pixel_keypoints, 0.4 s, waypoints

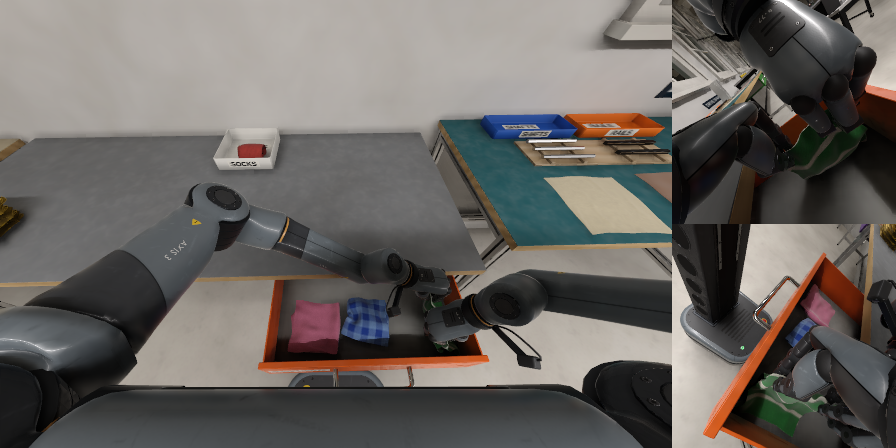R 260 275 543, 29 59 75, -96 18 23, 0, tips 16 33 124, 24 49 124, 6 50 125, -13 48 122. L 262 198 608, 30 57 76, -95 19 23, 1, tips 16 -34 124, 24 -51 125, 6 -52 125, -13 -48 121. Base. Head 0 52. Camera 1374, 0 -62 -79

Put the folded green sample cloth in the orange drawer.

R592657552592673547583674545t503520493i499490496m500494497r500500500 L580591548577615541581614545t503481494i499511495m500505498r500500500 B500500500 E500500
